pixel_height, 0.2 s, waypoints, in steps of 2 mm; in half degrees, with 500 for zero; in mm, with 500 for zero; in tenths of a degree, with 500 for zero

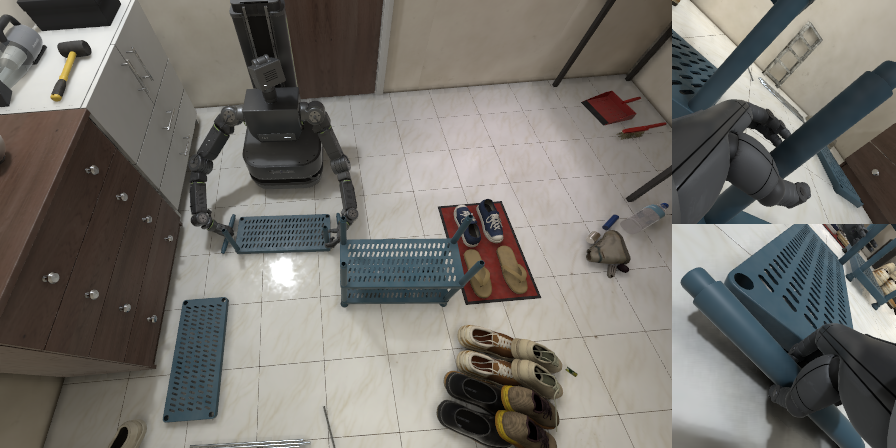R -650 1546 806, 0 100 0, 99 0 -11, 1, tips 12 31 103, 17 47 105, 5 42 104, -9 36 47, -18 36 42. L -100 1424 707, -95 0 -31, -31 0 95, 49, tips 12 -9 104, 20 -70 105, 6 -71 105, -8 -34 55, -18 -32 50. Base. Camera 1559, -3 87 49, 100 3 0

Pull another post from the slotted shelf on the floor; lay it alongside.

R228233007500500500501t500499500i497501499m500501500r500500500l500500500 L324238067500500500491t500494500i500505500m500505500r500500500l501500499
